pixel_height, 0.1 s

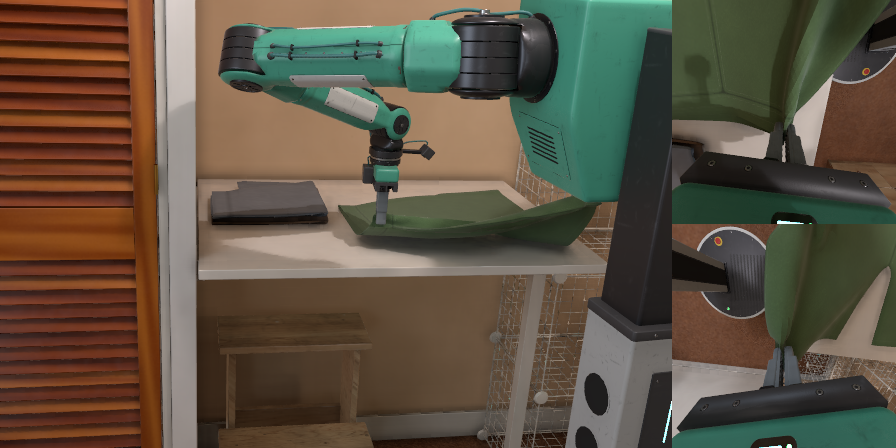R 559 464 1607, 0 100 0, -46 0 89, 4. L 124 539 1618, 0 100 0, 6 0 -100, 5. Base. Camera 620, 2 33 95, 100 -5 0

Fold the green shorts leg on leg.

R592190168500498500497 L380215086499499500498 B500500500
